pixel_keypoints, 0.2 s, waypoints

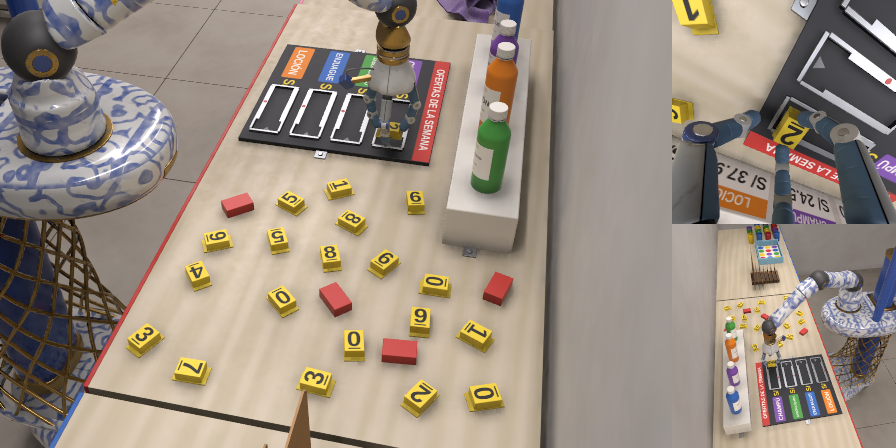R 104 -193 1503, 0 74 68, 23 -66 72, 47, tips 0 -39 146, 26 12 150, -26 12 150. Base. Camera 945, 0 -73 -68

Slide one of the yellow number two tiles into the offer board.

R555272501549363504554340497t500500500i488498497m512498497 B500500500
